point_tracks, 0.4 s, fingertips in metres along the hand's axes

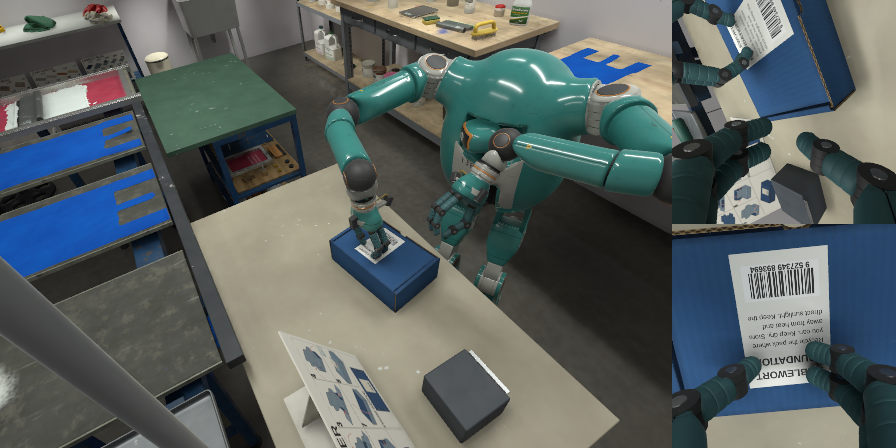R 89 57 968, 16 69 70, 62 49 -62, 36, tips 0 -28 146, 12 25 146, -12 26 147. L 252 14 884, -51 80 31, 82 36 44, 20, tips 0 19 146, 12 -18 147, -12 -18 147. Base. Camera 817, -9 -72 -69
0: (364.3, 212.1, 0.884)
1: (362.0, 239.4, 0.985)
2: (376.5, 250.7, 0.951)
3 thumb: (0.000, -0.028, 0.146)
4 index: (0.012, 0.025, 0.146)
5 middle: (-0.012, 0.026, 0.147)
10: (472.2, 187.1, 0.847)
11: (446.4, 231.9, 0.893)
12: (434.7, 226.0, 0.875)
13 thumb: (0.000, 0.019, 0.146)
14 index: (0.012, -0.018, 0.147)
15 middle: (-0.012, -0.018, 0.147)
base: (0.000, 0.000, 0.000)

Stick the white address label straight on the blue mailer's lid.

0: (376.9, 207.4, 0.900)
1: (371.2, 235.8, 0.999)
2: (385.5, 246.7, 0.966)
3 thumb: (0.000, -0.027, 0.146)
4 index: (0.012, 0.025, 0.147)
10: (472.3, 187.2, 0.848)
11: (446.5, 232.0, 0.893)
12: (434.8, 226.1, 0.875)
